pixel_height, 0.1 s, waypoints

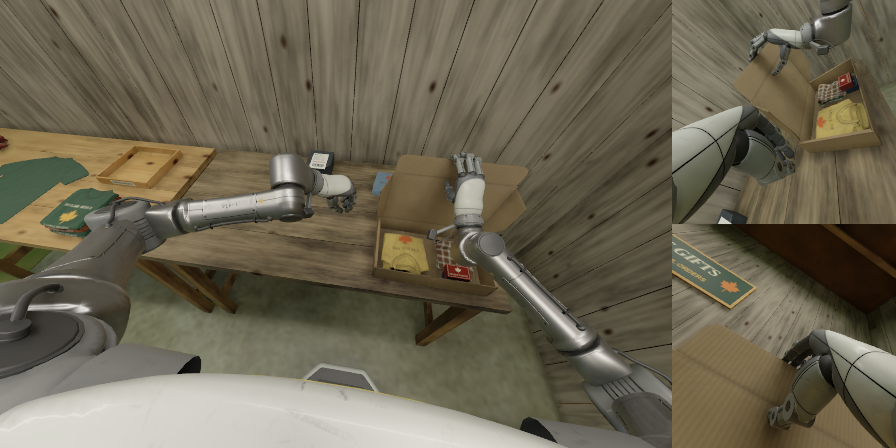R 329 411 513, 5 21 98, 4 -98 21, 66, tips 12 10 134, 25 94 136, 7 92 135, -11 92 131. L 21 501 456, 11 97 20, -92 18 -36, 3, tips 17 -41 134, 24 -60 135, 7 -60 135, -11 -60 131. Base. Head 9 52. Camera 735, 0 79 62, 100 0 0

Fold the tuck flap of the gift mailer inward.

R451171324500500500472t501521498i499487499m500493499r500498500 L342207234500500500499t500500500i500500500m500500500r500500500 B500500500 E498500
